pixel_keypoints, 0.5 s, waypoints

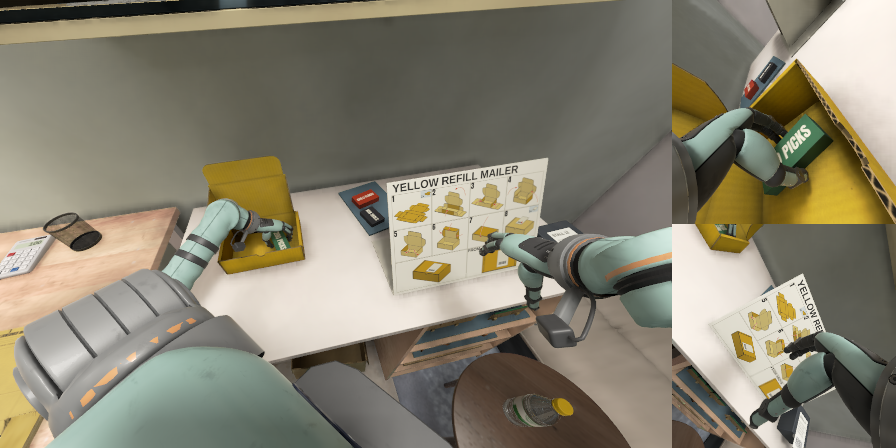R 275 81 358, 30 60 74, -24 -70 67, 81, tips 13 -10 103, 18 89 104, 3 89 105. L -179 56 722, 8 63 77, -88 40 -24, 46, tips 13 -9 104, 18 -67 105, 4 -68 105. Base. Head 36 44. Camera 578, -4 -68 -73

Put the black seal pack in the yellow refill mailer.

R696510501694616504649539496t500500500m500501500 L430481479431527480453512483t500504500i500494500m500495500 B500500499
